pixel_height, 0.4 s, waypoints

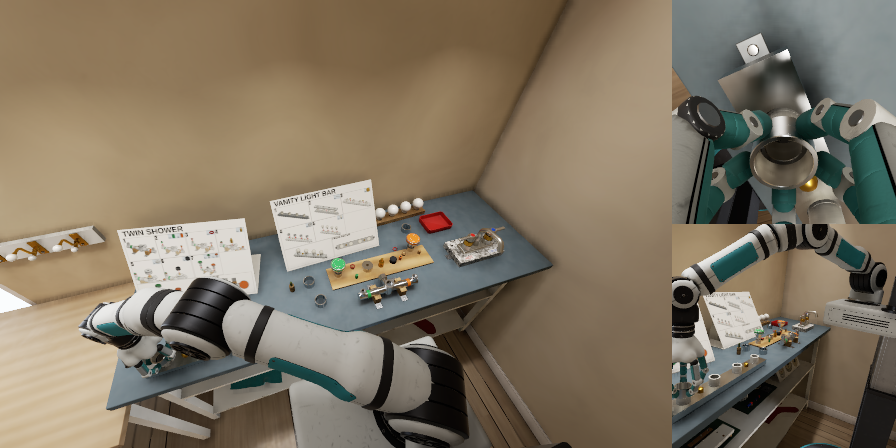R -530 838 249, 0 100 0, 86 0 51, 39, tips 0 -27 146, 25 -8 146, 16 22 146, -16 23 146, -26 -8 146. Base. Camera 910, 0 72 69, 100 0 0

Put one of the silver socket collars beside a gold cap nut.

R160357063500500500485t500509496i488504494m489488492r509490494l513506494 B500500500
